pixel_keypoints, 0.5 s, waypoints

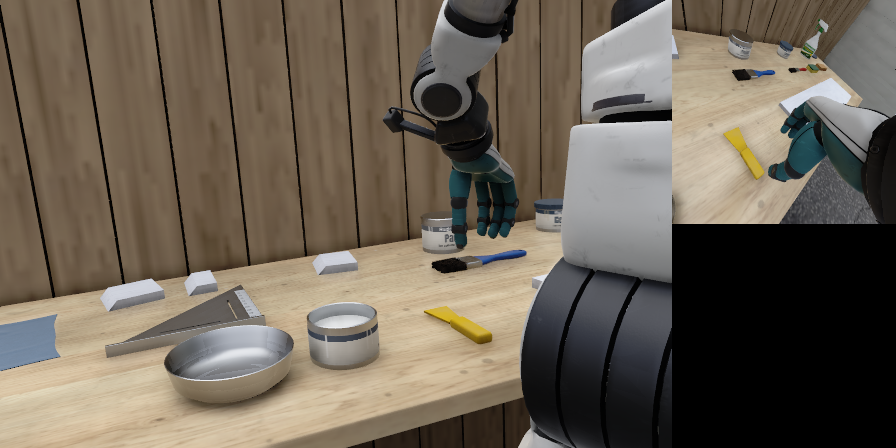R 195 12 758, 2 97 25, 67 -20 72, 55, tips 15 12 125, 21 82 125, 4 82 125, -12 83 122. Camera 333, -8 -98 -19

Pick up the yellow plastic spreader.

R630498559605620580651605540t500500500i500500500m500500500r500500500
